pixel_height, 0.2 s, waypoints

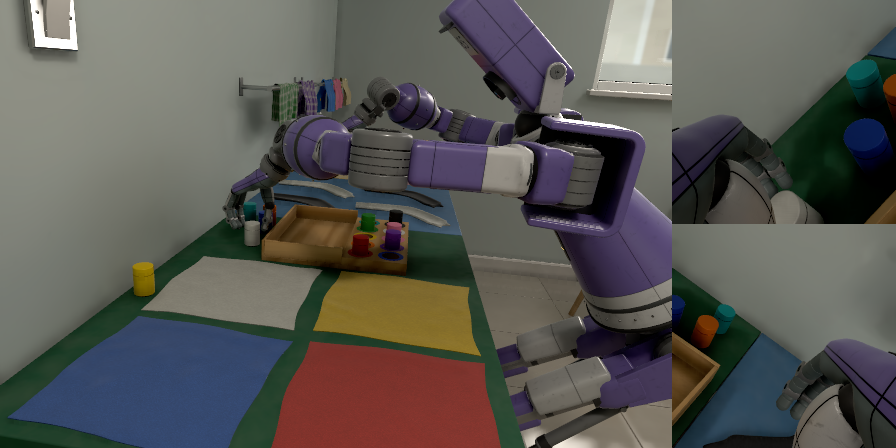R 20 242 1336, 0 100 0, -99 0 13, 50, tips 15 14 124, 21 79 126, 4 79 125, -12 80 122. L -168 335 1062, 0 100 0, 93 0 -37, 42, tips 15 -18 124, 21 -76 125, 4 -76 125, -12 -77 122. Base. Camera 385, 2 29 96, 100 -6 0

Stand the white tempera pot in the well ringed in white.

R337164143500500500499t500500500i500500500m500500500r500500500 L252223050500500500493t500494500i500505500m500505500r500506500
